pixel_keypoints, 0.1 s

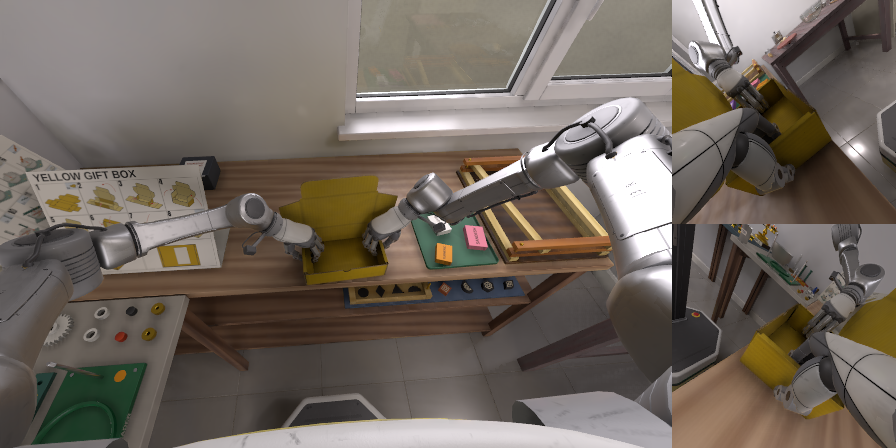R 130 76 809, -7 63 78, -96 18 -22, 3, tips 18 44 132, 25 64 135, 7 62 134, -11 61 130. L -91 99 787, 6 61 79, -100 7 3, 17, tips 17 -40 132, 24 -73 135, 7 -72 134, -11 -70 131. Base. Camera 701, 0 -63 -78

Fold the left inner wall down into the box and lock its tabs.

R550499501544536500540537502t492526488i497480491m499492496r500497499 L461513501465549501472548502t501478491i499518495m499507498r500502500 B500500500
